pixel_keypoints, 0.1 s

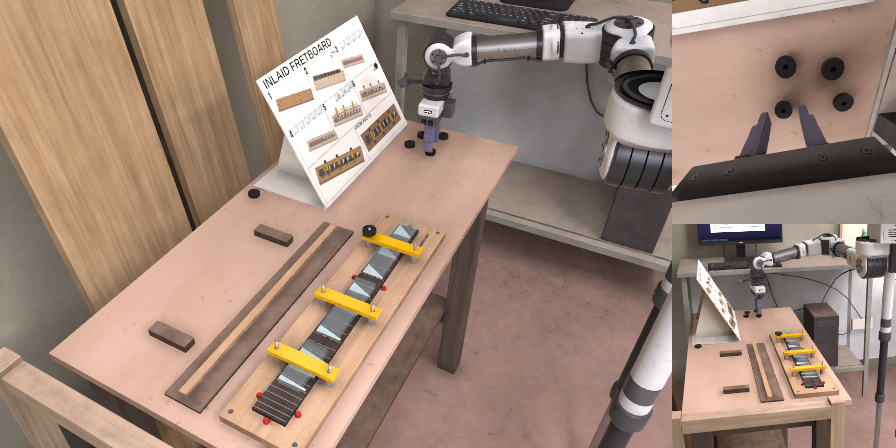R 227 -196 1400, 2 79 62, 40 -57 71, 39. Base. Camera 753, -2 -79 -62

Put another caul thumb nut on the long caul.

R598310502 B500500500
